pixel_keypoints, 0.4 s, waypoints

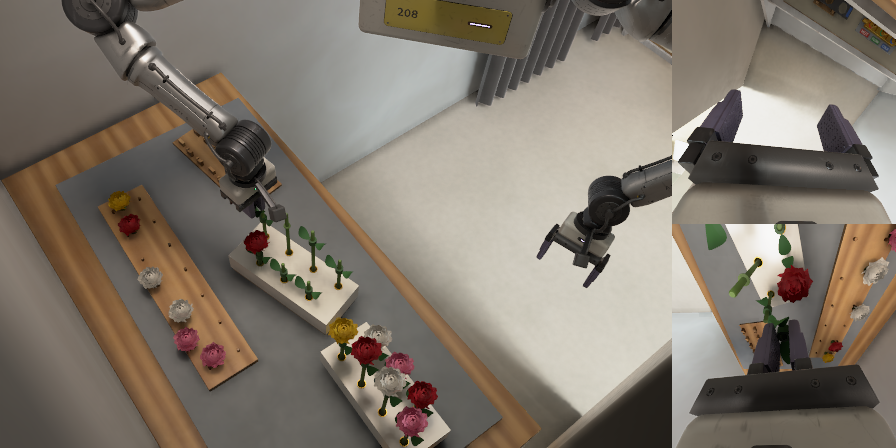R -163 -37 1280, -3 54 84, -69 60 -40, 15. L 470 83 1351, -23 73 65, -79 -53 31, 94. Base. Camera 2131, 2 -54 -84

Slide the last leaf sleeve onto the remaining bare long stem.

R445402476453454477444469478 L756495500 B500500500
